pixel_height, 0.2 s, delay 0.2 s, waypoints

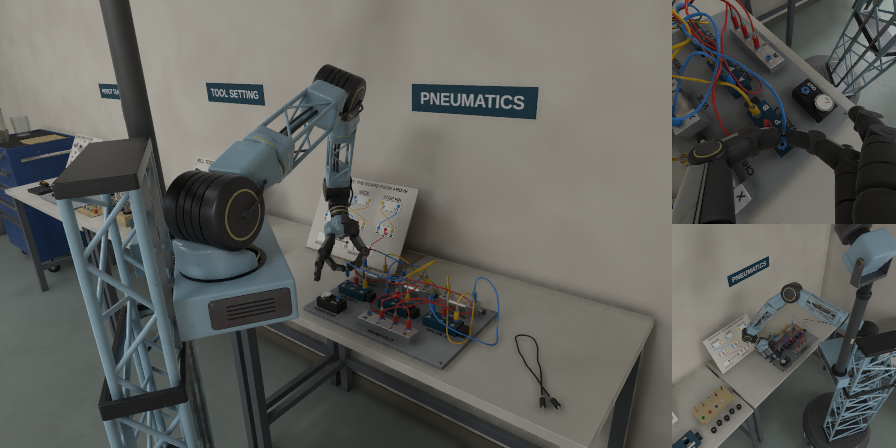R -9 704 1396, 7 75 -66, -100 1 -10, 5, tips 0 -16 159, 30 93 177, 0 12 161, -30 94 177. Camera 795, -2 37 93, 100 6 0

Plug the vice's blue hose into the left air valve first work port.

R346272078500500500495t500508495i500501499m500487493r500499500
